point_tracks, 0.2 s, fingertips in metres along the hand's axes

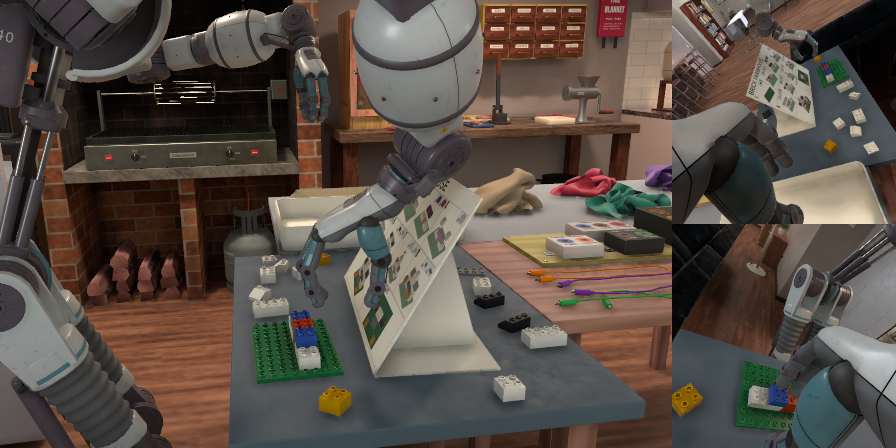R 14 104 878, 0 96 27, -98 -5 18, 56, tips 21 20 153, 34 96 155, 9 96 154. L -64 -282 1518, 1 96 26, -43 -23 87, 46, tips 21 -25 153, 33 -91 155, 9 -91 154. Base. Camera 1224, -2 -97 -26
0: (344.8, 214.6, 0.846)
1: (369.7, 295.1, 0.871)
2: (319.2, 291.3, 0.885)
3 thumb: (0.021, 0.020, 0.153)
4 index: (0.034, 0.096, 0.155)
5 middle: (0.009, 0.096, 0.154)
10: (308.9, 64.0, 1.487)
11: (305.2, 111.7, 1.547)
12: (315.3, 113.5, 1.489)
13 thumb: (0.021, -0.025, 0.153)
14 index: (0.033, -0.091, 0.155)
15 middle: (0.009, -0.091, 0.154)
base: (0.000, 0.000, 0.000)

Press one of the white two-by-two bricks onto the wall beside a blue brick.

0: (370.6, 215.1, 0.804)
1: (395.9, 301.8, 0.821)
2: (344.7, 294.0, 0.850)
4 index: (0.034, 0.097, 0.154)
5 middle: (0.009, 0.097, 0.154)
10: (309.0, 63.6, 1.488)
11: (305.3, 111.3, 1.548)
12: (315.5, 113.1, 1.490)
13 thumb: (0.022, -0.025, 0.153)
